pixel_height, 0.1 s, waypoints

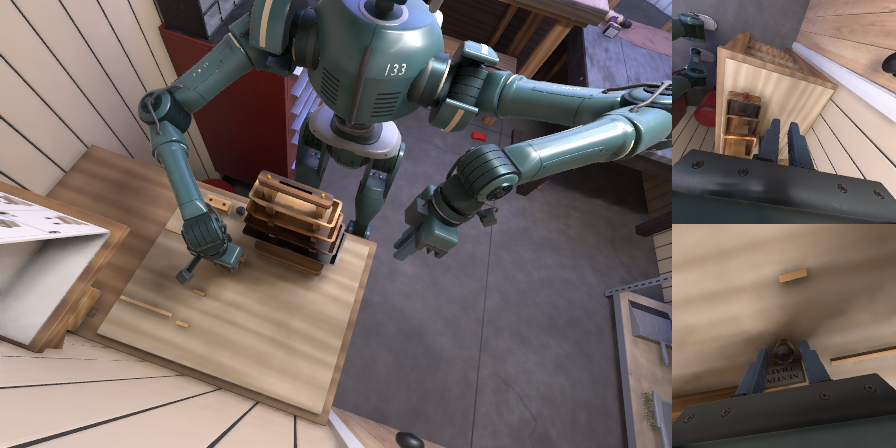R -195 787 244, 0 100 0, -95 0 31, 42. L 186 513 199, -29 93 -20, -17 -26 -95, 12. Base. Camera 828, 11 90 43, 99 -12 0

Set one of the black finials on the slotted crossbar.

R224263035500500500500 L401249315 B500500500
